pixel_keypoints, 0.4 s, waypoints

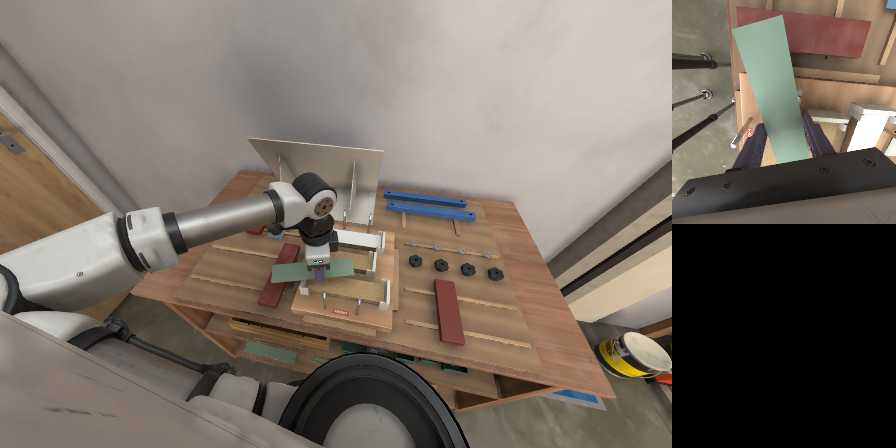R -42 106 549, -1 69 72, -12 -72 69, 49. Base. Camera 590, 0 -69 -72

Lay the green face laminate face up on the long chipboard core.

R516536488510598495514565486 B499500500
